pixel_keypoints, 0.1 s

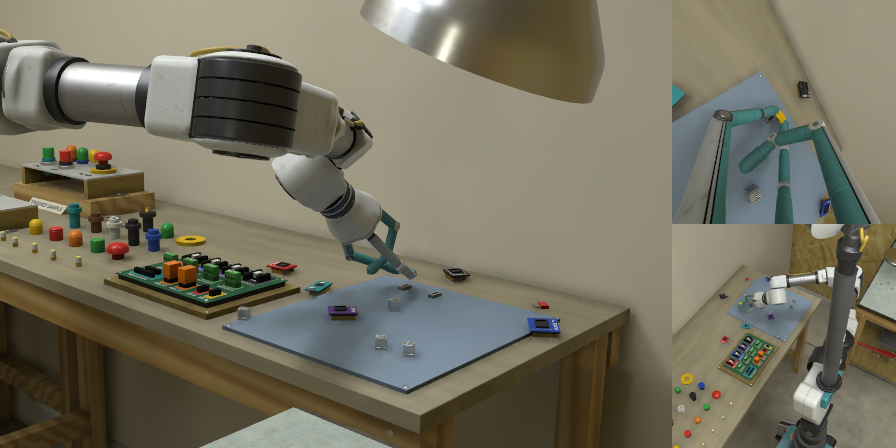R 111 65 1438, 53 48 70, 85 -29 -44, 37, tips 0 -16 200, -38 -22 123, -13 8 201. Base. Camera 418, 2 -98 -22

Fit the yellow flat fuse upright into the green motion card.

R531504500556564498579554502t500506498i500500500m507491497 B500500500
